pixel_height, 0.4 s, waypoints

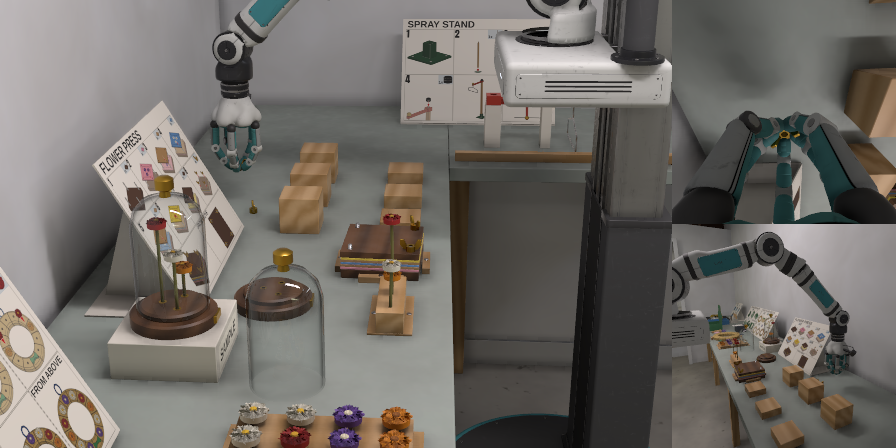R -219 640 2075, -1 100 1, 47 1 -88, 13, tips 0 -12 145, 11 -5 146, 9 12 146, -9 13 147, -12 -6 145. Base. Camera 730, -1 35 94, 100 1 0

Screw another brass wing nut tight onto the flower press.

R259165112500462499487t500509494i485506490m488486489r512484488l514509490 B500500500
